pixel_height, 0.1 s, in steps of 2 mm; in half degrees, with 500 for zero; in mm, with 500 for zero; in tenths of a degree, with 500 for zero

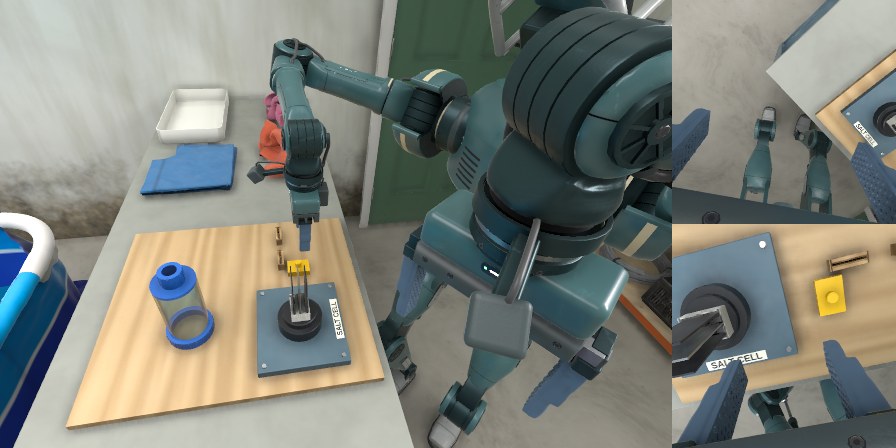R -46 483 536, -2 100 0, -17 0 99, 60. L 120 264 161, 0 100 0, -70 0 71, 110. Base. Camera 1484, 3 65 76, 100 -4 0

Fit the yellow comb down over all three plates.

R301228486501500499500 L466344610
